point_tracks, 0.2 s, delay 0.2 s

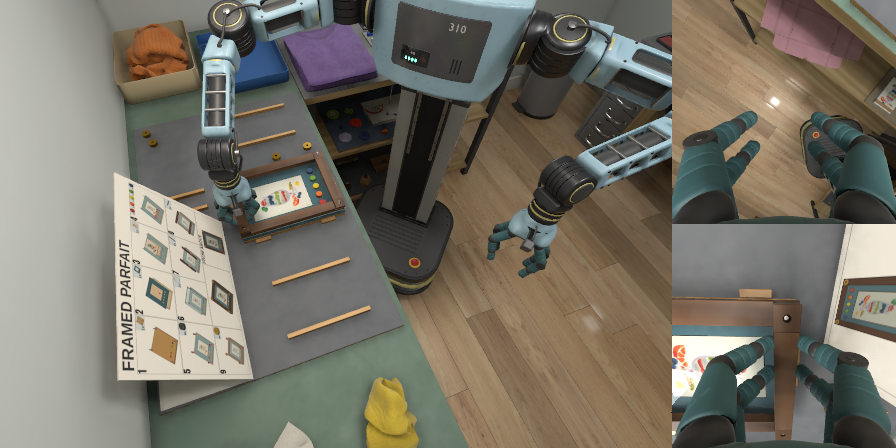R -245 -27 960, 0 53 85, -93 31 -19, 19, tips 19 -15 131, 19 20 131, -19 19 131, -19 -17 130. L 382 76 819, -14 69 71, -82 -48 31, 55, tips 19 35 131, 19 -35 131, -19 -35 131, -19 35 131. Base. Camera 1636, -1 -54 -84
0: (228.6, 183.5, 0.858)
1: (247.3, 210.2, 0.963)
2: (232.3, 214.8, 0.956)
3: (0.019, -0.015, 0.131)
4: (0.019, 0.020, 0.131)
5: (-0.019, 0.019, 0.131)
6: (-0.019, -0.017, 0.130)
10: (537.2, 219.1, 0.734)
11: (492.7, 248.9, 0.830)
12: (525.5, 266.2, 0.807)
13: (0.019, 0.035, 0.131)
14: (0.019, -0.035, 0.131)
15: (-0.019, -0.035, 0.131)
16: (-0.019, 0.035, 0.131)
base: (0.000, 0.000, 0.000)

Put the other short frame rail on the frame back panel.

0: (228.8, 186.1, 0.864)
1: (244.6, 213.2, 0.968)
2: (235.2, 216.1, 0.964)
3: (0.019, 0.005, 0.121)
4: (0.019, -0.012, 0.114)
5: (-0.019, -0.013, 0.115)
6: (-0.019, 0.012, 0.115)
10: (537.3, 219.1, 0.734)
11: (492.6, 248.8, 0.831)
12: (525.7, 266.2, 0.807)
13: (0.019, 0.036, 0.131)
14: (0.019, -0.036, 0.131)
15: (-0.019, -0.036, 0.131)
16: (-0.019, 0.036, 0.131)
